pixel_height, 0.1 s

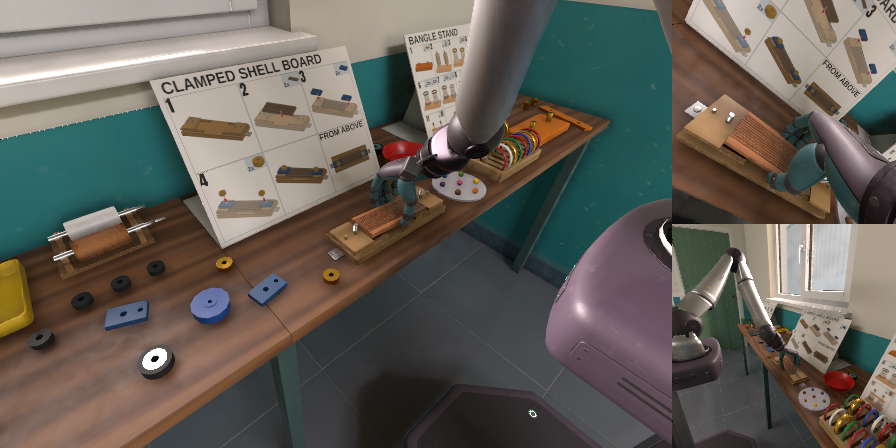R 117 412 540, -1 100 0, -65 -1 76, 53, tips 16 12 124, 21 80 125, 4 79 125, -12 79 122, -28 76 109. Base. Camera 446, 1 64 77, 100 -2 0

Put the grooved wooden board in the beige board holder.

R390210034500500500485t499518498i500493499m500495499r500498500l500501500 B500500500
